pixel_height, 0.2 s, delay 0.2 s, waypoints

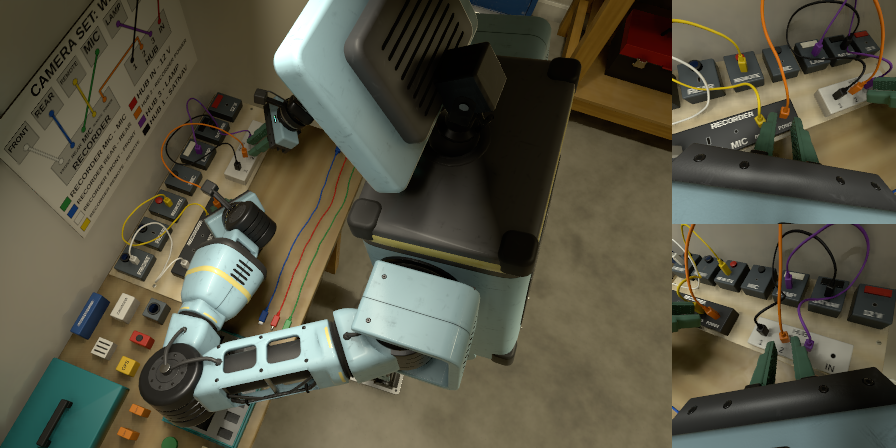R -162 1040 670, -68 72 -11, -18 -2 98, 21. L -222 1040 512, -43 73 54, 79 2 61, 21. Base. Camera 1113, 2 91 42, 100 -3 0

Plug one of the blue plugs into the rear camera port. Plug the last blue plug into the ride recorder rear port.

R262127138514485482498 L221203139477515496497 B499500500
